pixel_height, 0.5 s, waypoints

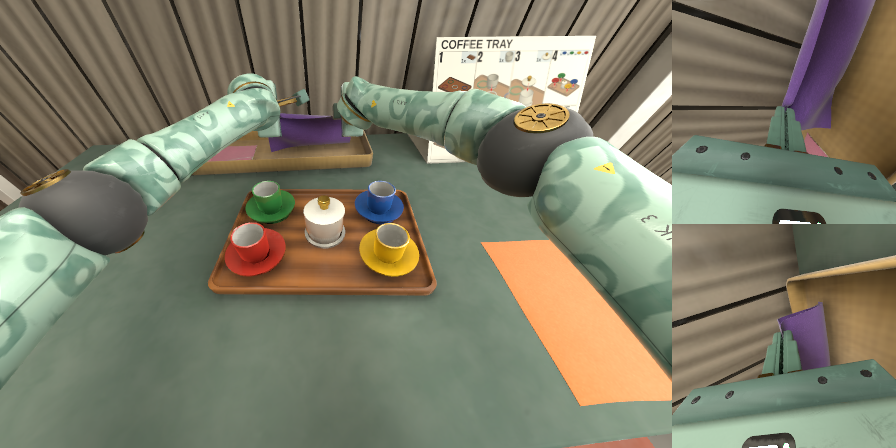R 29 238 649, -9 43 90, 3 90 -43, 2. L -165 228 628, -8 42 90, 4 91 -42, 2. Base. Head -6 46. Camera 343, 0 72 70, 100 0 0

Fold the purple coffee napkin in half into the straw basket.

R346121095486499499501 L273120105487501499501 E500500
